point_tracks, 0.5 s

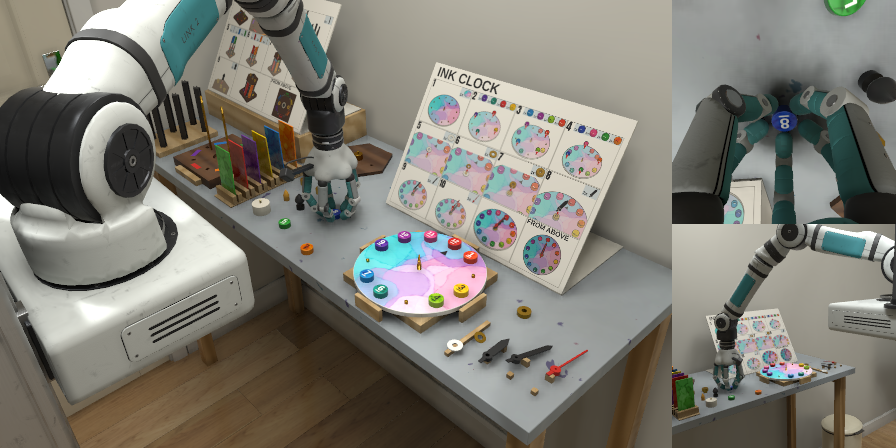R -3 -30 1319, 7 83 55, 34 -54 77, 30, tips 0 -23 146, 22 -7 146, 13 18 146, -13 18 147, -22 -8 147. Base. Camera 721, -7 -83 -55
0: (328.7, 156.4, 1.253)
1: (329.3, 215.0, 1.300)
2: (337.5, 202.2, 1.338)
3: (0.000, -0.023, 0.146)
4: (0.022, -0.007, 0.146)
5: (0.013, 0.018, 0.146)
6: (-0.013, 0.018, 0.147)
7: (-0.022, -0.008, 0.147)
base: (0.000, 0.000, 0.000)

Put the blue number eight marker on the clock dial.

0: (328.5, 157.8, 1.255)
1: (329.9, 215.1, 1.305)
2: (336.5, 204.7, 1.336)
3: (0.000, -0.016, 0.146)
4: (0.016, -0.005, 0.146)
5: (0.010, 0.013, 0.146)
6: (-0.010, 0.014, 0.147)
7: (-0.015, -0.005, 0.147)
